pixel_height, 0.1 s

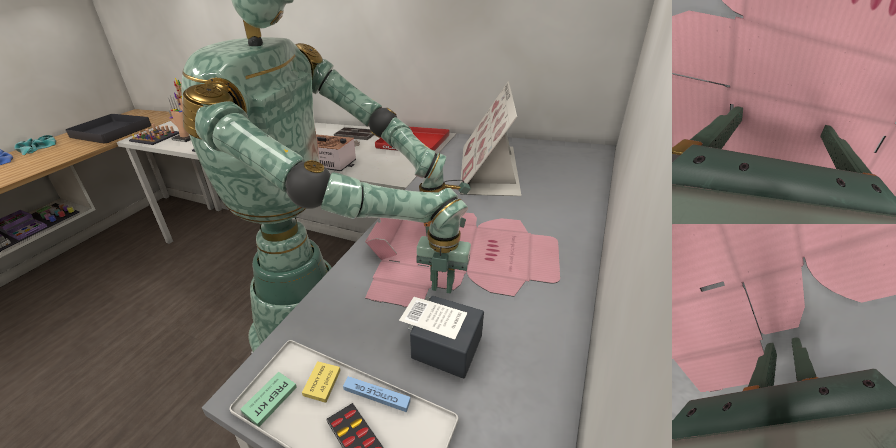R 172 645 719, -1 100 0, 92 1 -40, 23. L 210 655 964, 7 100 -3, -40 0 -92, 109. Base. Camera 671, -7 52 85, 99 13 0

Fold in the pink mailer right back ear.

R441290012499500500500 L434233006500500501501 B500500500
